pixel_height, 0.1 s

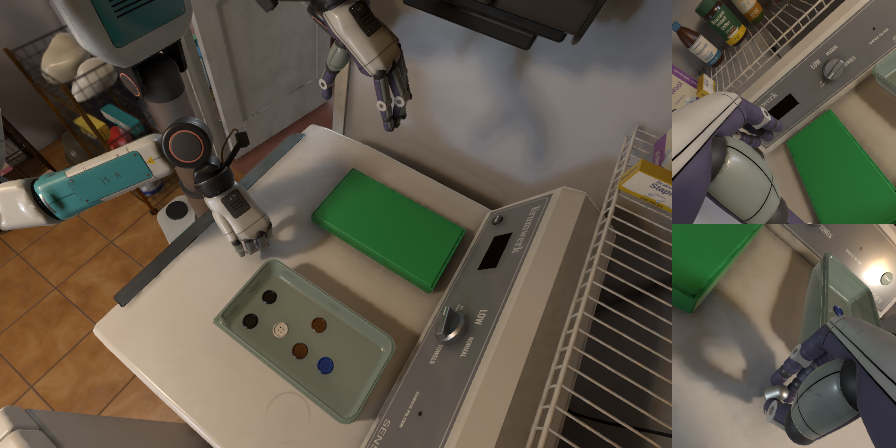R -123 592 325, 0 100 0, 71 0 -70, 8, tips 15 36 122, 21 62 122, 4 55 123, -12 54 120, -28 56 107. L 50 343 415, 0 100 0, -82 0 57, 93, tips 15 10 122, 21 -103 119, 4 -105 123, -13 -106 119, -28 -101 98. Camera 618, 4 85 52, 100 -5 0

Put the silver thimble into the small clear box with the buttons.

R255230056500500500492t499503499i500498500m500497499r500500500l500501500
